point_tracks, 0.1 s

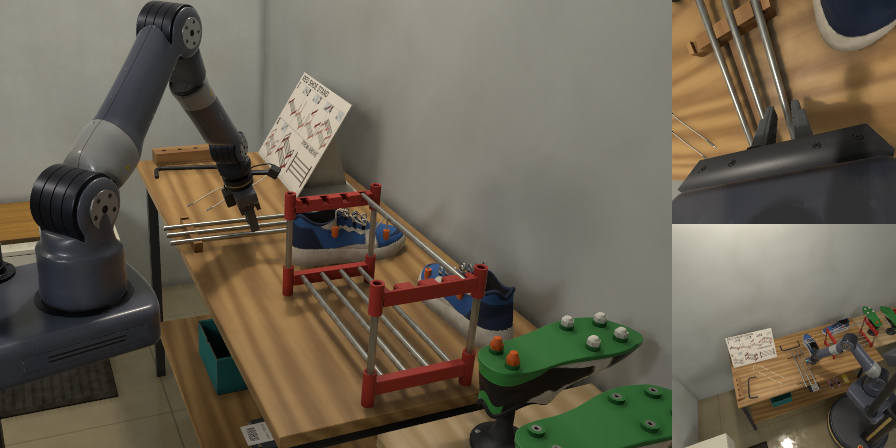R -199 -3 1777, 16 74 65, 36 58 -74, 23. Base. Camera 765, 5 -92 -39
0: (239.2, 182.6, 1.698)
1: (249.1, 216.4, 1.793)
2: (254.0, 226.8, 1.761)
base: (0.000, 0.000, 0.000)

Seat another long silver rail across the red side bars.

0: (242.6, 192.5, 1.717)
1: (252.0, 225.2, 1.812)
2: (256.9, 235.6, 1.780)
